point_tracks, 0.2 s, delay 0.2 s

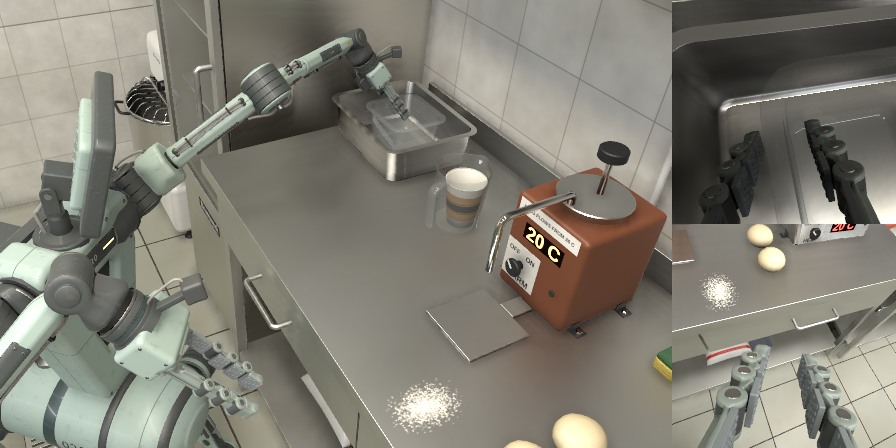R -113 204 809, 69 58 43, -4 63 -78, 28. L 166 -305 1767, 53 58 62, 44 43 -79, 40. Camera 918, 3 -78 -62
0: (163.9, 340.8, 0.757)
1: (245.6, 374.1, 0.828)
2: (239.7, 406.9, 0.790)
10: (375.1, 76.4, 1.693)
11: (403.3, 112.0, 1.743)
12: (391.5, 105.3, 1.790)

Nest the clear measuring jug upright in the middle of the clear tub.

0: (164.1, 340.9, 0.757)
1: (245.8, 374.3, 0.828)
2: (239.9, 407.0, 0.790)
10: (371.5, 56.9, 1.650)
11: (400.9, 94.0, 1.700)
12: (388.0, 87.2, 1.750)
